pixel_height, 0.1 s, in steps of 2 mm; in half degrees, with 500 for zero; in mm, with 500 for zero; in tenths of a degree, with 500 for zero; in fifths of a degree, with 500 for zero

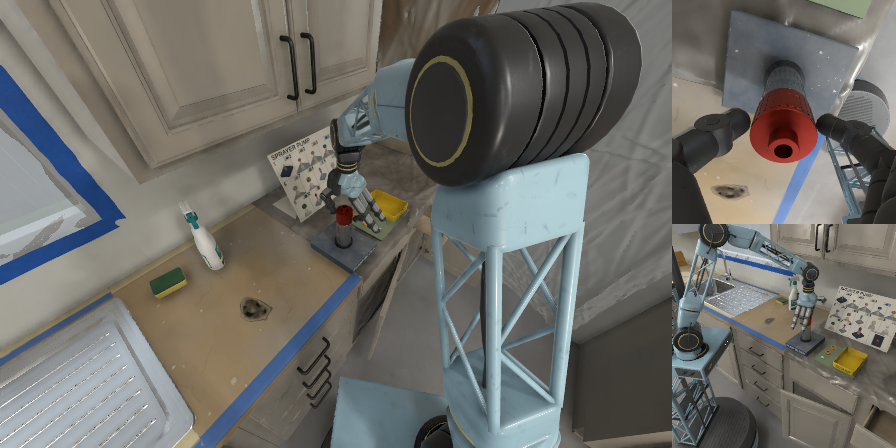R 29 548 611, -1 100 0, 89 1 -46, 61, tips 0 -44 169, 30 122 159, 0 41 171, -30 123 159. Base. Head 10 44. Camera 1639, 0 70 72, 100 0 0

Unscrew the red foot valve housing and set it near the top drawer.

R344213546500547500498t500502497i500502498m500499497r500502498 B500500500
